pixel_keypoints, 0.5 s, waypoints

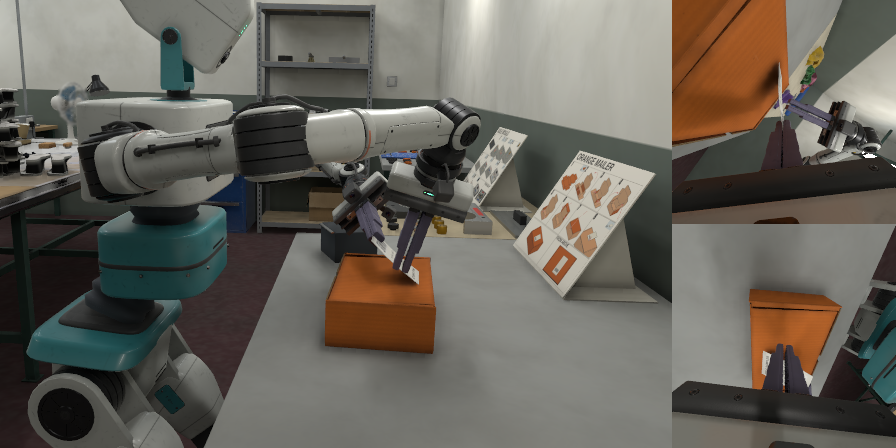R 111 63 1034, -22 80 56, -95 -30 5, 4. L 71 23 1120, 12 45 -88, 72 -65 -24, 0. Base. Camera 421, 2 -97 -22

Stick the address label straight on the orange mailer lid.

R585476583572561578557554578 L516508511528550513522557512 B500500500
